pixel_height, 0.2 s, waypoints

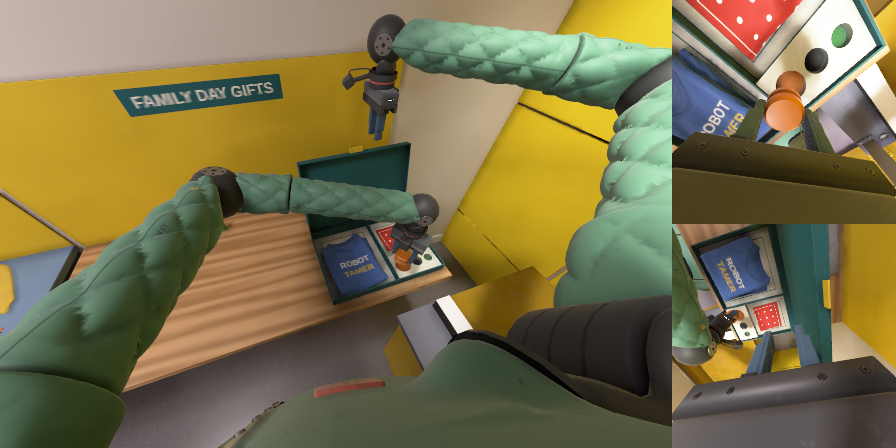R 113 312 629, 0 100 0, -31 0 95, 30. L 222 627 417, 0 100 -1, 76 0 -65, 51. Base. Head -18 48. Camera 723, 0 75 66, 100 0 0

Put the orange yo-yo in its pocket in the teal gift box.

R374132411500500501501 L405255085500500500493 B500500500 E498499
